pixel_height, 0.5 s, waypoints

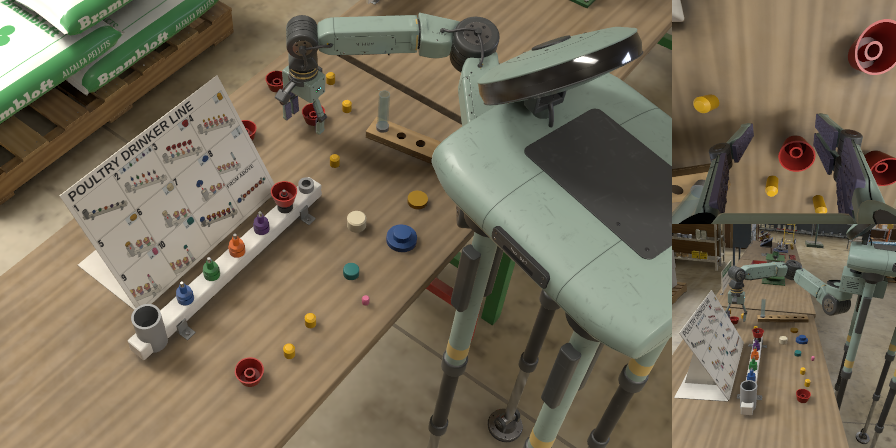R -70 1472 1437, 0 100 0, -77 0 64, 76. Base. Camera 1528, 0 79 61, 100 0 0

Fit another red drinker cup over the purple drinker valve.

R306110072500500500500
